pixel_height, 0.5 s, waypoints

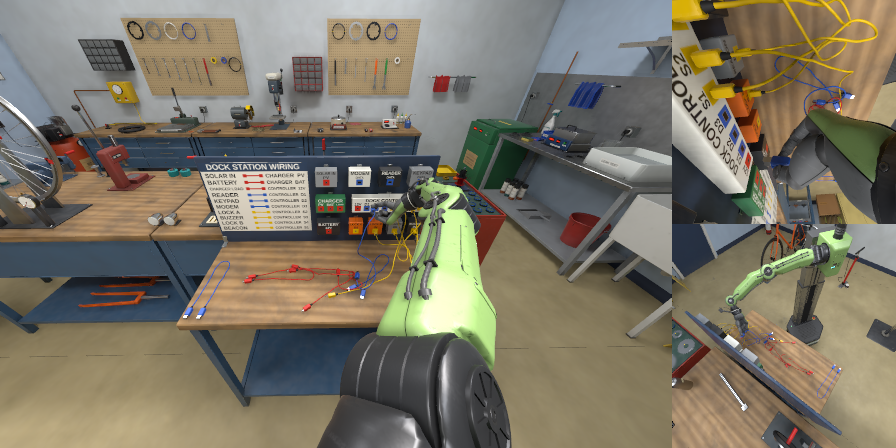R 144 456 734, -80 12 59, -6 96 -28, 1, tips 17 36 124, 18 59 125, 7 45 62, -10 43 56. Base. Head -60 36. Camera 709, 0 58 81, 100 0 0

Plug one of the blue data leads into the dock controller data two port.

R378213215524517490499t505530486i503471485m500500500r500500500 B499500500
